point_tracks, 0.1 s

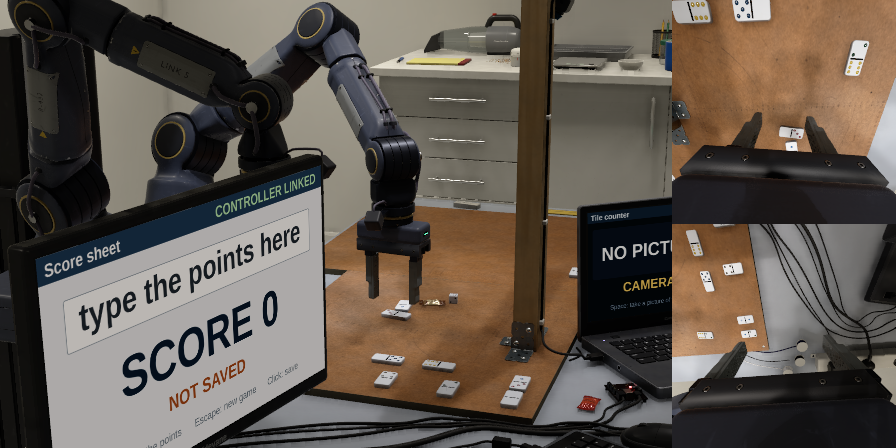R -92 57 1514, 2 96 26, -36 25 -90, 110. L 94 113 1826, 2 97 26, -88 -10 46, 62. Camera 647, -2 -97 -26
0: (264.2, 178.5, 1.482)
1: (286.4, 252.0, 1.572)
2: (246.3, 279.3, 1.455)
10: (392.3, 221.1, 1.795)
11: (370.4, 289.0, 1.845)
12: (415.8, 295.6, 1.807)

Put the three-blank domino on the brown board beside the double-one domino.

0: (264.3, 178.4, 1.483)
1: (286.5, 251.9, 1.573)
2: (246.4, 279.1, 1.456)
10: (394.1, 218.2, 1.834)
11: (372.9, 284.5, 1.885)
12: (416.6, 291.4, 1.845)
